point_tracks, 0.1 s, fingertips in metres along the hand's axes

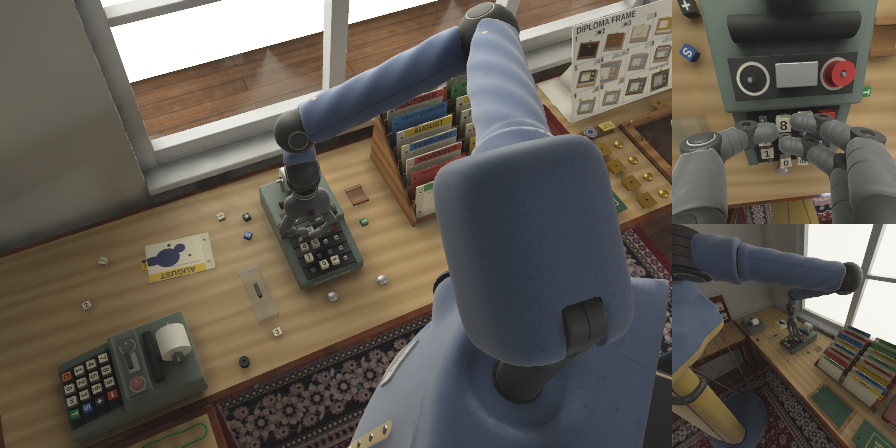R -64 21 1488, 4 52 85, 95 -27 13, 6, tips 0 -18 159, 15 16 160, -15 5 158. Base. Camera 1357, 3 -54 -84
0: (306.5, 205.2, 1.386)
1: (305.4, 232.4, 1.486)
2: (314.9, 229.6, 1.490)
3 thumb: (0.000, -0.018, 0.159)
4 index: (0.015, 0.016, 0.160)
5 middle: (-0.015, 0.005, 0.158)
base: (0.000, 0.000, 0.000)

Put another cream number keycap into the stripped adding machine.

0: (306.7, 206.6, 1.390)
1: (306.5, 233.3, 1.491)
2: (314.0, 231.2, 1.493)
3 thumb: (0.000, -0.014, 0.157)
4 index: (0.015, 0.010, 0.158)
